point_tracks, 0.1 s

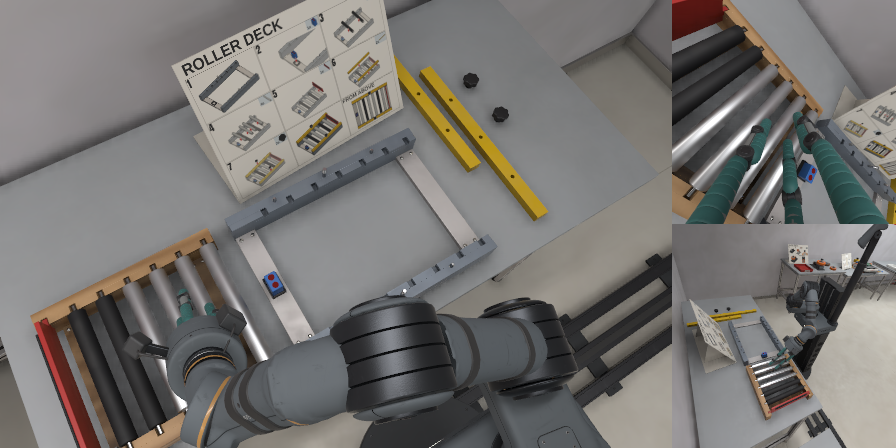R -233 139 820, -36 -23 90, -35 -86 -36, 41. Base. Camera 1783, 5 -39 -92
0: (200.3, 341.7, 0.711)
1: (199.6, 323.8, 0.831)
2: (182.6, 293.8, 0.809)
base: (0.000, 0.000, 0.000)

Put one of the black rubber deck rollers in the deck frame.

0: (165.1, 358.4, 0.698)
1: (168.9, 337.6, 0.817)
2: (150.8, 307.5, 0.795)
